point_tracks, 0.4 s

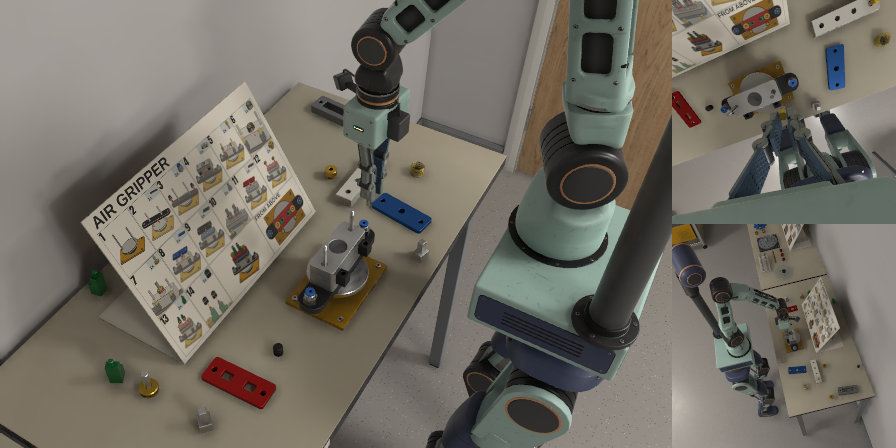R 60 -64 1226, -1 69 72, 59 -58 56, 12. Base. Camera 1054, 1 -69 -72
0: (374.5, 128.3, 1.139)
1: (365.7, 190.0, 1.217)
2: (376.4, 179.5, 1.235)
base: (0.000, 0.000, 0.000)

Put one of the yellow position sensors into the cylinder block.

0: (372.2, 166.5, 1.168)
1: (365.3, 224.2, 1.246)
2: (372.6, 214.7, 1.262)
